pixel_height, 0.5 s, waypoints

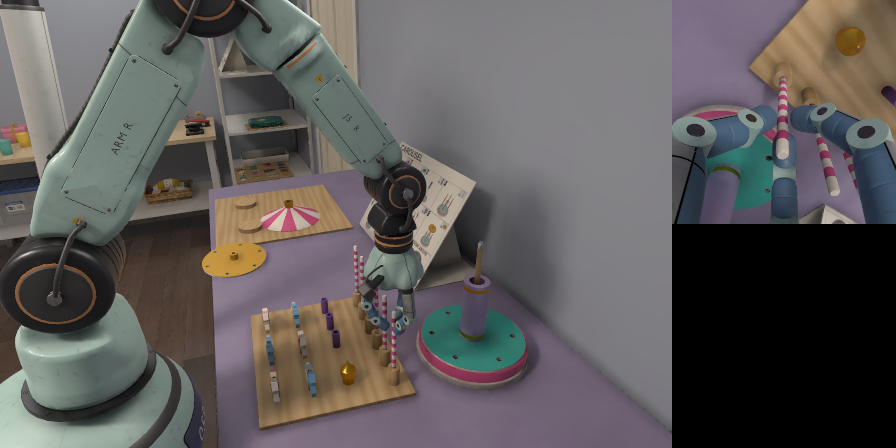R 73 471 600, 0 100 0, -46 0 89, 12, tips 0 -15 146, 12 7 147, -12 7 146. Base. Camera 616, -2 42 91, 100 5 0

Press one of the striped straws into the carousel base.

R392321145500500500488t500504500i495497499m505497499 B500500500
